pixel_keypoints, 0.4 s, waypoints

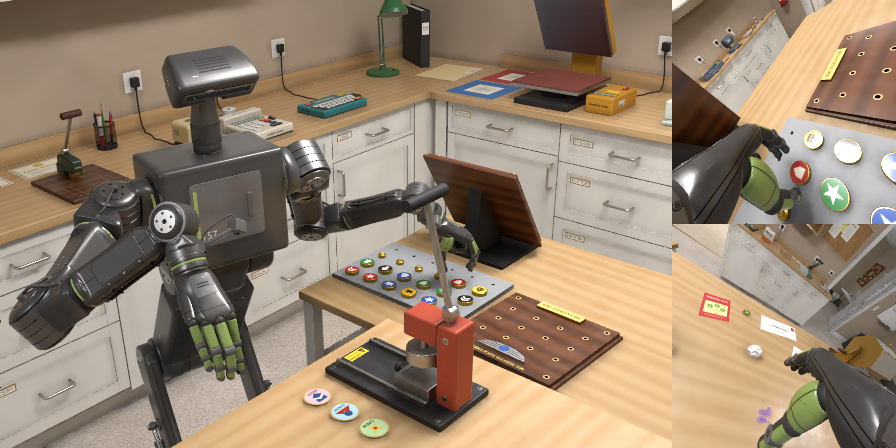R -186 207 1310, 4 91 40, 52 33 -79, 96, tips 15 -12 123, 21 106 124, 4 106 125, -13 107 122, -28 104 102. L 314 110 2099, 4 92 38, -98 10 -15, 51, tips 15 -14 124, 24 -79 125, 6 -80 126, -10 -40 66, -22 -39 59. Base. Camera 1822, -4 -92 -40

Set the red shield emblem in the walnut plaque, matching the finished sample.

R378591500371666500400714500t500500500 L621521508609586508632582508t500500500i500500500m500500500r500500500l500500499 B500500500
